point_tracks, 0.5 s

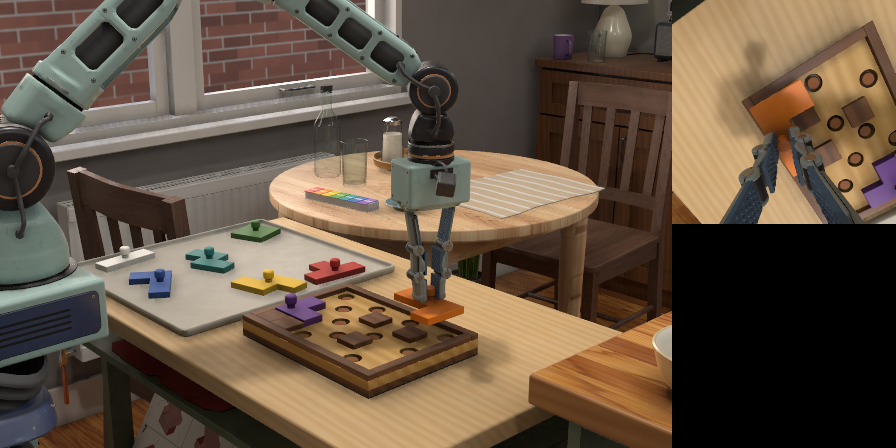R 132 86 1395, 1 96 28, -91 12 -39, 16. Base. Camera 578, -1 -96 -29
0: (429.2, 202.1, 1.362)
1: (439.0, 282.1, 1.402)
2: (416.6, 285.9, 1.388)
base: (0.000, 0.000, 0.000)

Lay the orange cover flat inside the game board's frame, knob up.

0: (428.6, 220.4, 1.368)
1: (437.1, 299.4, 1.409)
2: (417.7, 303.0, 1.396)
